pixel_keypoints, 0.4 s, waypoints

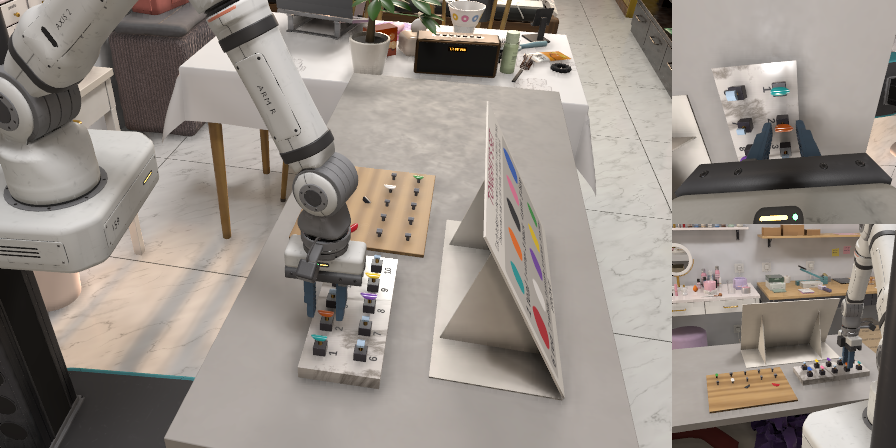R -15 130 929, -1 82 57, -98 -11 14, 33. Base. Camera 699, 1 -82 -57

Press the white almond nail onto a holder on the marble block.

R495496512511595511478588511 B500500500
